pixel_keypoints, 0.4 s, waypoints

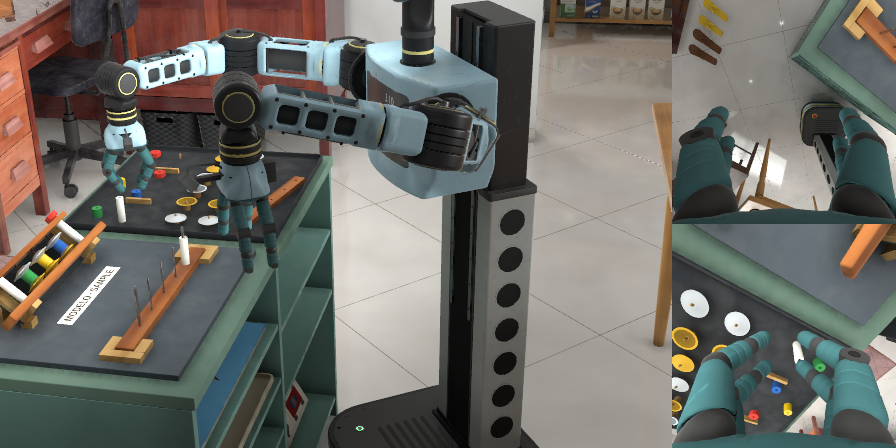R -431 -88 2145, 3 90 43, -96 15 -24, 27, tips 19 -21 131, 19 22 131, -19 21 131, -19 -21 131. L -131 27 1506, 3 90 43, -36 -39 85, 112, tips 19 66 131, 19 -66 131, -19 -66 131, -19 66 131. Base. Camera 947, -2 -90 -43

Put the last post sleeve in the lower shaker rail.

R281362527299441522276439532t500500500i500500500m500500500r500500500 L406414500 B500500500
